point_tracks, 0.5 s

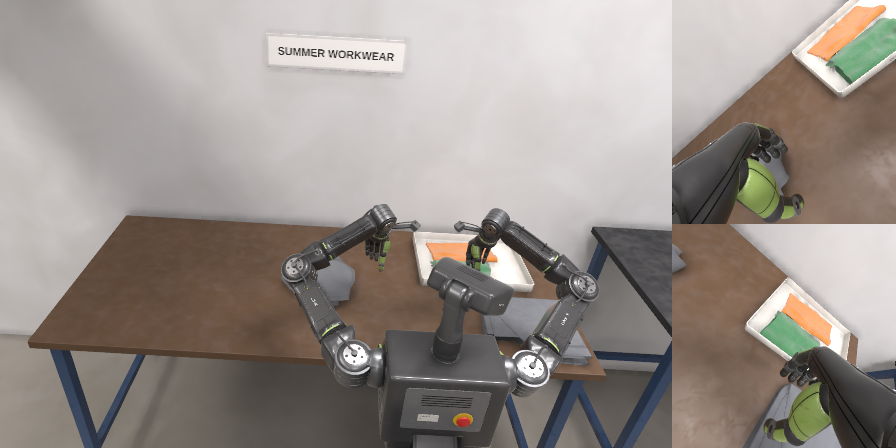R 450 147 1623, -6 95 30, 3 -30 95, 59, tips 15 10 124, 21 84 125, 4 84 125, -12 85 121, -28 87 109. L 147 127 1629, -6 93 36, -3 36 -93, 59, tips 15 -10 124, 21 -84 125, 4 -84 125, -13 -85 121, -28 -87 109. Base. Camera 1154, 5 -85 -52
0: (477.3, 233.3, 1.587)
1: (475.0, 272.6, 1.585)
2: (469.3, 263.2, 1.661)
3: (0.015, 0.010, 0.124)
4: (0.021, 0.084, 0.125)
5: (0.004, 0.084, 0.125)
6: (-0.012, 0.085, 0.121)
7: (-0.028, 0.087, 0.109)
10: (382.7, 227.6, 1.586)
11: (380.1, 266.6, 1.592)
12: (378.8, 256.3, 1.666)
13: (0.015, -0.010, 0.124)
14: (0.021, -0.084, 0.125)
15: (0.004, -0.084, 0.125)
16: (-0.013, -0.085, 0.121)
17: (-0.028, -0.087, 0.109)
base: (0.000, 0.000, 0.000)

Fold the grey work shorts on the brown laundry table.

0: (476.5, 233.1, 1.587)
1: (474.2, 272.4, 1.586)
2: (468.5, 263.0, 1.662)
6: (-0.012, 0.084, 0.121)
10: (381.9, 227.6, 1.587)
11: (379.3, 266.7, 1.593)
12: (378.1, 256.4, 1.667)
14: (0.021, -0.083, 0.125)
16: (-0.013, -0.084, 0.121)
base: (0.008, 0.120, 0.000)
